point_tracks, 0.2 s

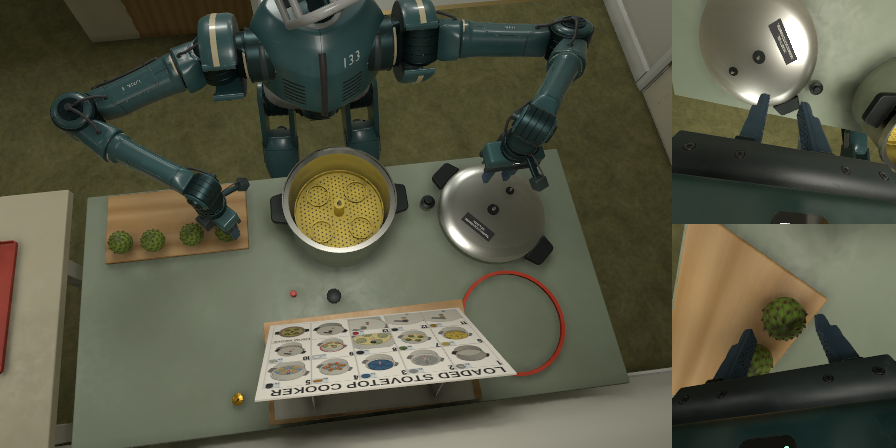R -280 3 1170, -2 34 94, 78 59 -20, 70. L 355 -107 1038, -1 34 94, -99 12 -5, 34. Base. Camera 1962, 1 -34 -94
0: (211.8, 206.2, 1.057)
1: (209.6, 213.8, 1.179)
2: (236.2, 235.0, 1.161)
10: (515.1, 148.5, 0.925)
11: (483.1, 176.3, 1.037)
12: (507.0, 173.5, 1.039)
base: (0.000, 0.000, 0.000)

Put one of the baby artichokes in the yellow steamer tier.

0: (214.0, 209.7, 1.078)
1: (211.7, 216.8, 1.200)
2: (237.9, 237.7, 1.182)
10: (515.2, 148.3, 0.925)
11: (483.2, 176.1, 1.037)
12: (507.1, 173.4, 1.039)
